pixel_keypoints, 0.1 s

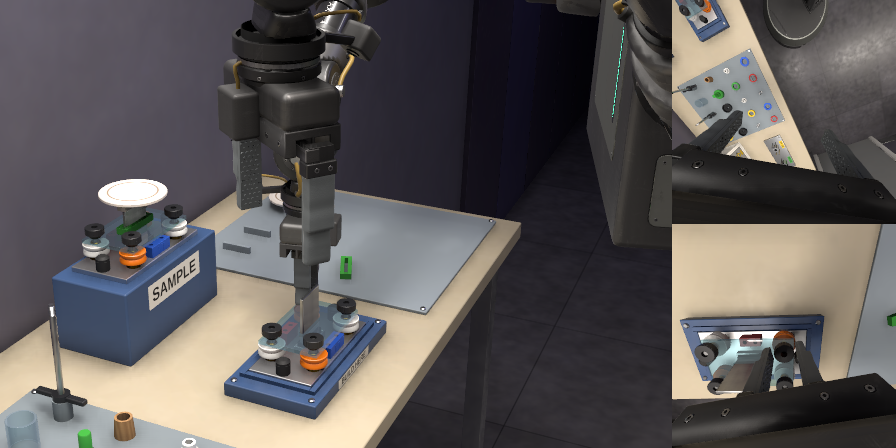R -40 91 1406, -1 91 41, 22 -39 89, 32. L -44 -4 817, -1 91 41, 49 36 -80, 110. Camera 728, 1 -91 -41

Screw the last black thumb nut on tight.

R470478500475608501464584499 L443275500
